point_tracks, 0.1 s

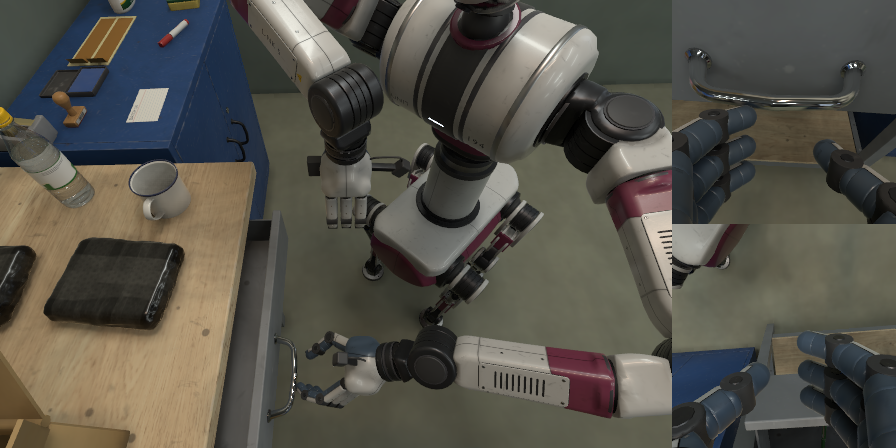R 18 -25 635, 3 55 84, 0 84 -55, 20, tips 0 -19 145, 23 18 146, 0 18 147, -23 18 146. L -42 270 650, -83 30 48, 1 -84 54, 41, tips 0 31 145, 23 -28 147, 0 -28 146, -23 -28 146. Camera 724, -3 -55 -84
0: (344.7, 162.7, 0.535)
1: (344.7, 200.0, 0.646)
2: (345.1, 218.1, 0.624)
3: (0.000, -0.019, 0.145)
4: (0.023, 0.018, 0.146)
5: (0.000, 0.018, 0.147)
6: (-0.023, 0.018, 0.146)
10: (368.9, 363.1, 0.593)
11: (312.5, 353.0, 0.667)
12: (311.1, 388.7, 0.634)
13: (0.000, 0.031, 0.145)
14: (0.023, -0.028, 0.147)
15: (0.000, -0.028, 0.146)
16: (-0.023, -0.028, 0.146)

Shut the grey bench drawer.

0: (344.3, 162.9, 0.535)
1: (344.5, 200.0, 0.646)
2: (344.9, 218.2, 0.625)
3: (0.000, -0.020, 0.145)
4: (0.023, 0.019, 0.146)
10: (338.0, 363.0, 0.597)
11: (283.6, 353.2, 0.667)
12: (280.9, 389.1, 0.633)
14: (0.023, -0.033, 0.148)
15: (0.000, -0.029, 0.146)
16: (-0.023, -0.029, 0.146)
